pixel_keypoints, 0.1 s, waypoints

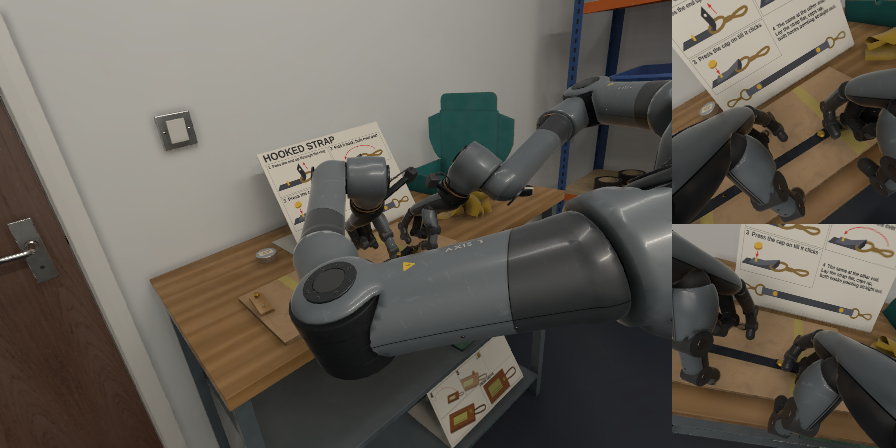R 181 52 850, -15 97 17, -38 -21 90, 19, tips 17 22 108, 26 71 109, 6 43 75, -13 41 66. L 99 58 826, 41 84 36, 47 15 -87, 43, tips 17 -6 120, 27 -87 121, 6 -44 75, -13 -40 66. Base. Camera 456, -14 -91 -39

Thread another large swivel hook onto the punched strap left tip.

R592458481587541487576532494t500500500i500500500m500500499r500500500 L522469499552545493535535501t500501499i500500500m500500499r500499499 B500500500
